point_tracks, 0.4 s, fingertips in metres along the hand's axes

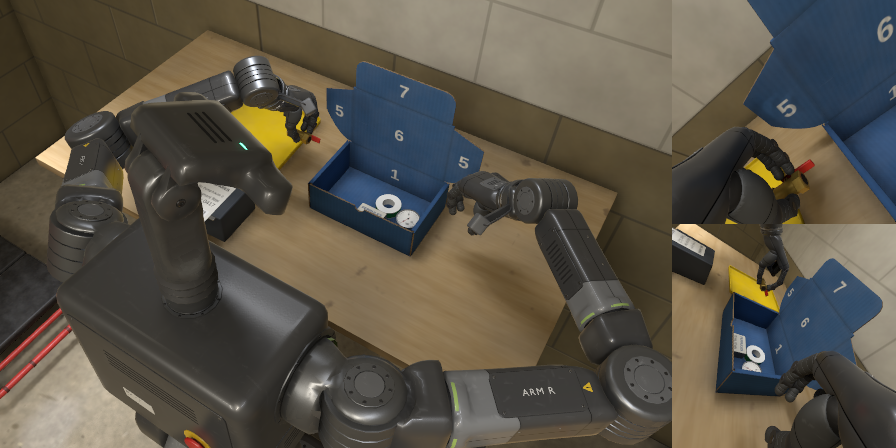R 235 -10 1147, -8 51 85, -46 -78 42, 35, tips 14 22 124, 23 72 125, 6 72 125, -10 40 66, -22 39 60. L -74 -193 1332, 0 64 77, -54 65 -53, 22, tips 15 -31 124, 23 -67 125, 6 -69 126, -10 -41 56, -22 -41 51. Base. Camera 1870, 0 -64 -77
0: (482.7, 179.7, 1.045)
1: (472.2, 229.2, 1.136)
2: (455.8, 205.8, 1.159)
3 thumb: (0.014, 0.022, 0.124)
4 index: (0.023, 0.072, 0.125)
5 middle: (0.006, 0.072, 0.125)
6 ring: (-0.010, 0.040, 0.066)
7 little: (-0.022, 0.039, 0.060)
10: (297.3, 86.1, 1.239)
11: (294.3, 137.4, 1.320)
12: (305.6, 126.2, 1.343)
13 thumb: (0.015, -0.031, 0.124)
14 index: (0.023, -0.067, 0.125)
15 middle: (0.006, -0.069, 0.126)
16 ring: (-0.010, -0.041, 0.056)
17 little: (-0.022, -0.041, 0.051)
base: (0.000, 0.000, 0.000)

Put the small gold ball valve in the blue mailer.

0: (483.1, 179.7, 1.045)
1: (472.6, 229.2, 1.136)
2: (456.2, 205.8, 1.159)
3 thumb: (0.015, 0.022, 0.124)
4 index: (0.024, 0.072, 0.125)
5 middle: (0.006, 0.073, 0.125)
7 little: (-0.021, 0.039, 0.060)
10: (338.1, 110.4, 1.188)
11: (334.3, 160.3, 1.273)
12: (341.4, 152.7, 1.287)
13 thumb: (0.016, -0.042, 0.121)
14 index: (0.023, -0.061, 0.124)
15 middle: (0.006, -0.061, 0.123)
16 ring: (-0.010, -0.043, 0.055)
17 little: (-0.021, -0.041, 0.051)
